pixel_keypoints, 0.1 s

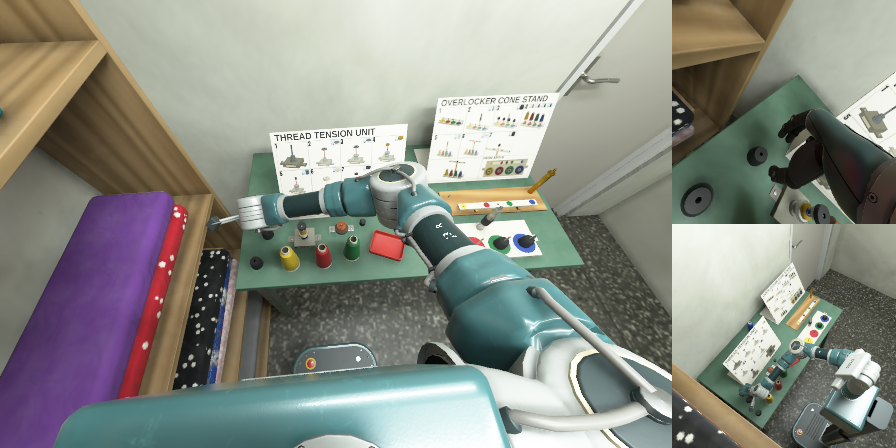R -229 -10 765, 1 50 87, -31 -82 48, 46, tips 15 17 124, 24 78 126, 7 78 126, -10 40 66, -21 39 59. Base. Head -5 60. Camera 757, 0 -50 -87

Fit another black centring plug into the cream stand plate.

R414469537428515531423486534t500500500i500500500m500500500r500500500l500500500 B500500500 E500499
